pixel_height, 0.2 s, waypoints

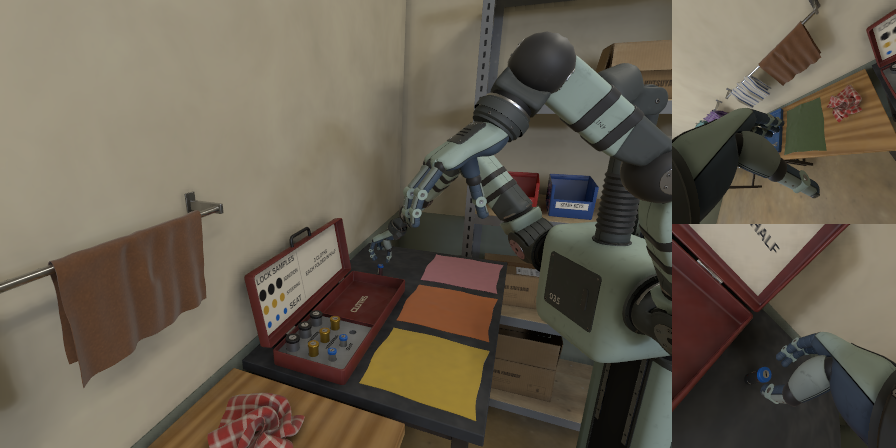R 149 542 1289, 0 100 0, -83 0 56, 37, tips 13 15 105, 19 64 105, 6 64 105, -9 34 55. L 140 145 488, 0 100 0, 99 0 16, 81, tips 13 10 103, 18 -89 104, 3 -89 105, -11 -90 102. Base. Camera 616, -1 30 95, 100 2 0

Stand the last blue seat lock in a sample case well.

R380257075500500500501t500500500i500500500m500500500r500501499 L446213472500500500500 B500500500
